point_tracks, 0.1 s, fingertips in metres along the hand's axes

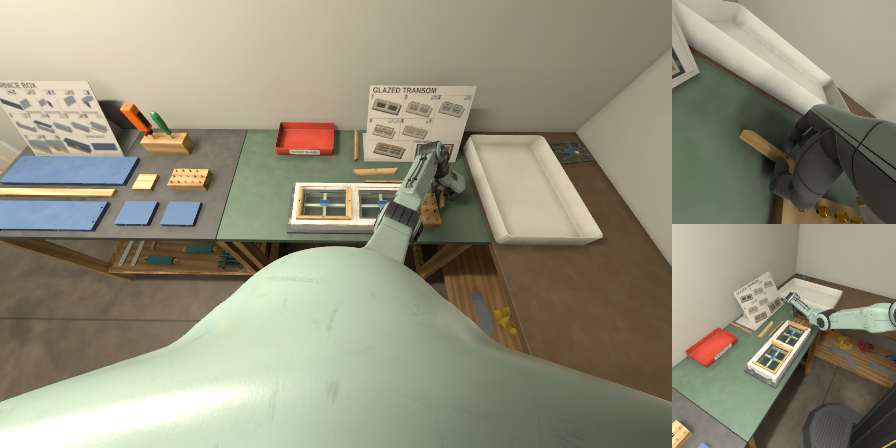R 450 -120 943, 3 48 88, 97 18 -14, 5, tips 24 37 128, 25 70 131, 8 53 76, -13 51 68. Base. Head 0 62. Camera 788, 0 -47 -88
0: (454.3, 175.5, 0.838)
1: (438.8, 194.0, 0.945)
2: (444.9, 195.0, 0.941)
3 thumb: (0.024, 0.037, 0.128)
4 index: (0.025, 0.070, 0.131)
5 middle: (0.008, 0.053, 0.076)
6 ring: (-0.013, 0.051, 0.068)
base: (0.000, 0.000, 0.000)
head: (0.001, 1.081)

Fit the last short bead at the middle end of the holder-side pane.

0: (456.0, 173.3, 0.826)
1: (440.8, 192.3, 0.932)
2: (445.8, 193.1, 0.930)
3 thumb: (0.023, 0.041, 0.127)
4 index: (0.025, 0.065, 0.129)
6 ring: (-0.013, 0.050, 0.068)
